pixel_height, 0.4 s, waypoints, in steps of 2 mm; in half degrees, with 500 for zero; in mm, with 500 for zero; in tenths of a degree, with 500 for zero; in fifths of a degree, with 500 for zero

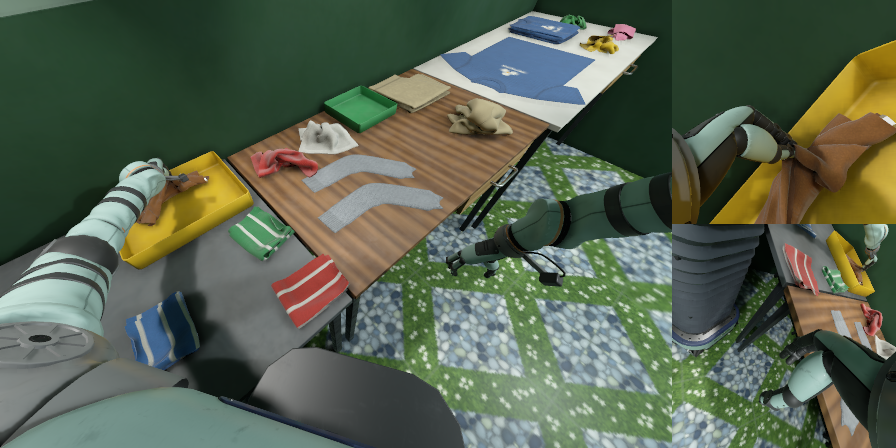R 297 529 236, 23 97 -6, -94 24 25, 53, tips 13 7 104, 18 72 106, 3 72 105. L -559 545 587, -19 92 34, 47 39 -79, 0, tips 13 -35 105, 18 -43 106, 4 -40 105. Base. Head 14 49. Camera 1382, -2 81 58, 100 2 0

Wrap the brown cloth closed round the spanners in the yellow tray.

R470271427500500500501t500500500i500501500m500500500 L168177415499499500500t505464479i496526485m501510495 B500500500 E499500
